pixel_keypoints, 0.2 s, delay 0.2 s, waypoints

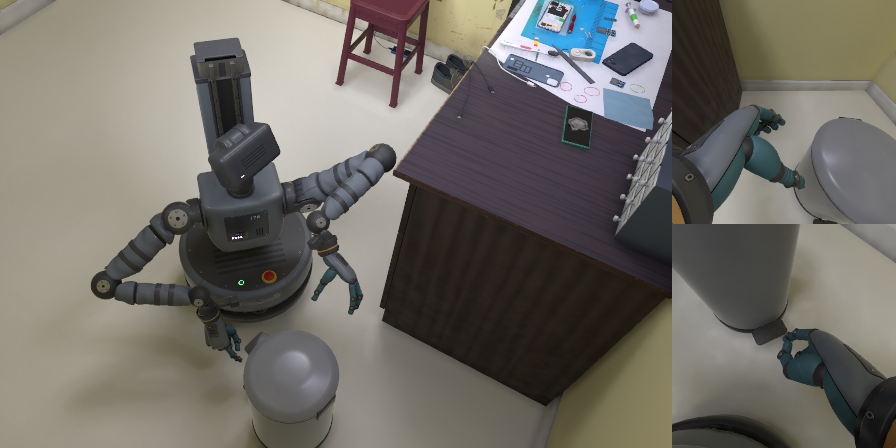R -308 359 1745, 35 28 89, 0 95 -30, 0, tips 33 78 95, 29 110 121, 5 40 64, -10 37 59, -22 37 54. L -6 211 1501, -28 92 27, -94 -32 10, 88, tips 15 5 125, 21 -98 126, 4 -98 125, -13 -99 122, -27 -98 106. Camera 1774, 5 -59 -80

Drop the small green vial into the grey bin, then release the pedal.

R379663500400663500400673500t500501500i500500500m500500500r500500500l500500500 L509556501480607500515625501t500500500i500500500m500500500r500500500l500498500
